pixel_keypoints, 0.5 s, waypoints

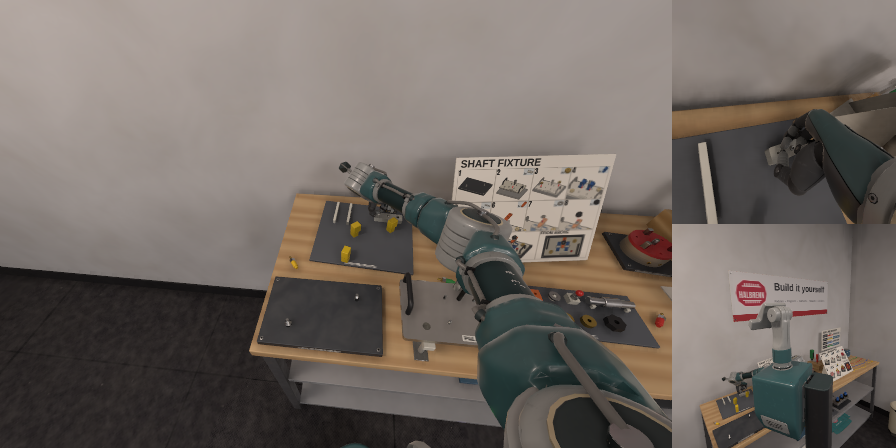R 144 -34 889, 0 68 74, 82 -42 38, 0, tips 17 35 106, 20 54 108, 6 44 65, -10 41 58, -21 40 53. Base. Head -20 47. Camera 662, 0 -68 -73

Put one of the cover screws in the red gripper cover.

R549429475541477475547471480t500506497i501494497m500501498r499502498l500501498 B500500500
